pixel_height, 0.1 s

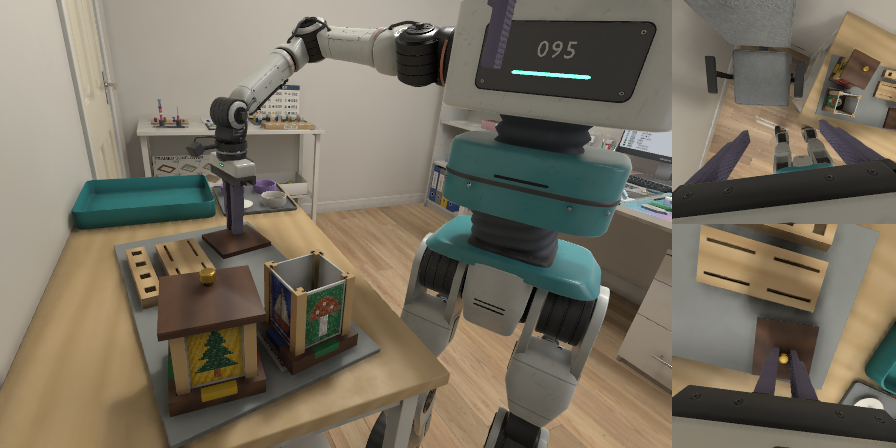R -213 376 797, 0 100 0, -65 0 76, 19. L 187 -15 295, 0 100 0, -82 0 57, 128. Base. Camera 428, 3 40 91, 100 -7 0

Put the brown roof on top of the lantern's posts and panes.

R234223057500500500482 B500500500
